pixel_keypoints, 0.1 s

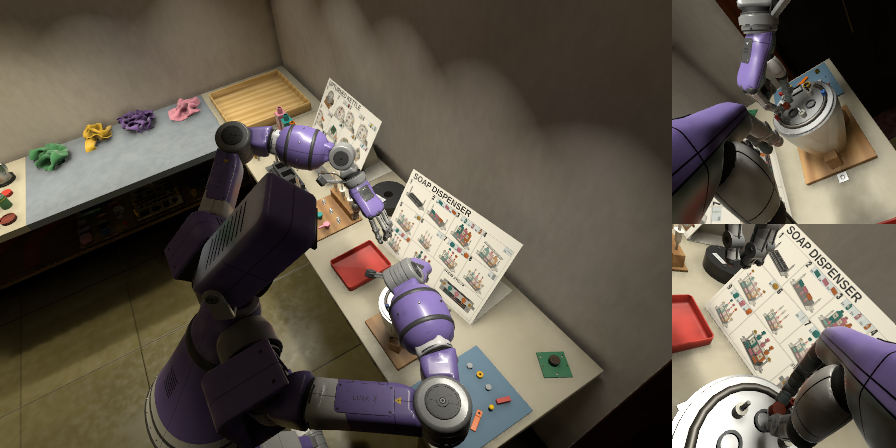R 204 171 1107, 11 67 74, 48 -68 55, 3, tips 15 34 124, 16 60 125, 7 45 64, -10 42 58. L 92 11 1180, 11 66 74, -62 -53 57, 96, tips 15 12 123, 21 -106 124, 4 -106 125, -13 -107 122. Base. Camera 1151, -11 -67 -74

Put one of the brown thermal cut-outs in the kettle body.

R574558508572600510575593506t501507498i501493498m500500500r500499501 L529460499t500500500i500500500m500500500r500500500 B500500500
